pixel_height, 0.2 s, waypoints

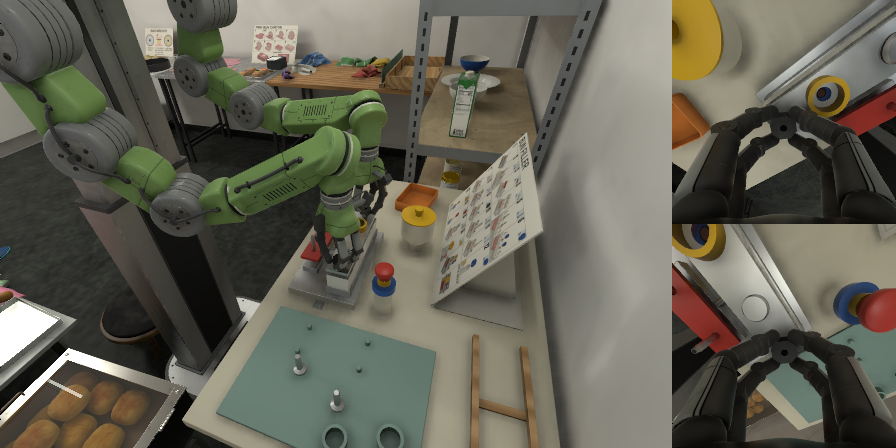R -17 511 528, 0 100 0, 61 0 -79, 8, tips 18 -12 148, 18 12 147, -18 14 147, -18 -13 147. L 53 510 711, 0 100 0, -85 0 -52, 11, tips 18 12 147, 18 -14 147, -18 -12 147, -18 13 147. Camera 633, -3 62 79, 100 5 0

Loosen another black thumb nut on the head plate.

R338257123500500500499t500500499i500499499m500500499r500506500 L364207122500500500497t500497500i500501499m500504500r500497500
